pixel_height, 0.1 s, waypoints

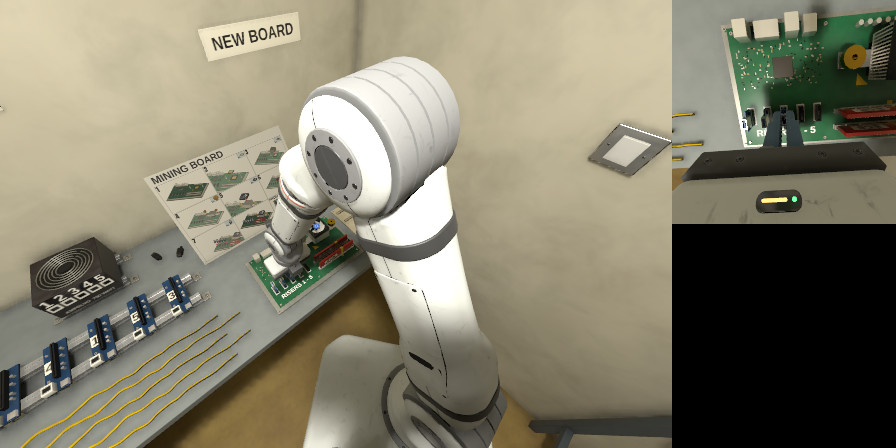R -135 644 346, -12 98 14, 77 0 64, 6. Base. Head 11 51. Camera 694, 0 77 63, 100 0 0

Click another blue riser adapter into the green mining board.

R289274038511500509494 B500500500 E498495
